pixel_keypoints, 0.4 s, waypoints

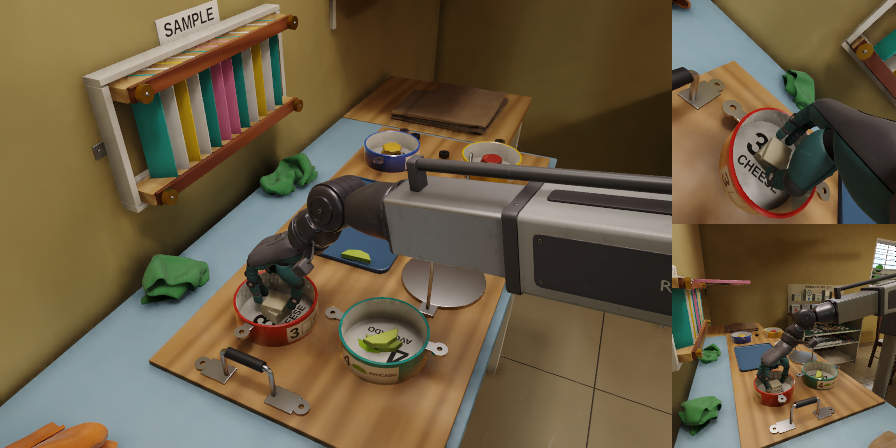R -98 119 846, 2 81 58, -91 -22 35, 40, tips 15 20 122, 24 75 123, 6 75 123, -8 30 75, -18 31 67. Base. Camera 640, -2 -81 -58

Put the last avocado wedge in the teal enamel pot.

R433509493453605494426592492t500505500i499495500m500495500r500502503l500502504 B500500500
